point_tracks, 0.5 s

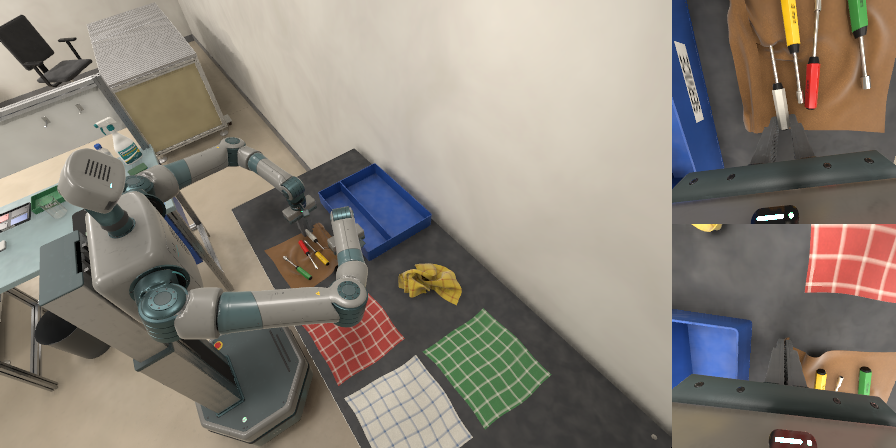R 55 142 1348, 13 62 77, -85 47 -23, 2. L -123 31 1473, 14 63 77, -79 54 -30, 21. Base. Camera 1150, -13 -63 -77
0: (345.9, 241.4, 1.256)
1: (351.6, 258.0, 1.351)
2: (346.8, 260.8, 1.345)
10: (300.0, 211.9, 1.381)
11: (302.1, 232.9, 1.467)
12: (309.9, 227.7, 1.479)
base: (0.000, 0.000, 0.000)

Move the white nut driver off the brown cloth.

0: (346.1, 241.5, 1.256)
1: (351.6, 258.3, 1.350)
2: (347.3, 260.8, 1.345)
10: (298.1, 208.6, 1.376)
11: (302.3, 228.5, 1.465)
12: (306.2, 226.0, 1.471)
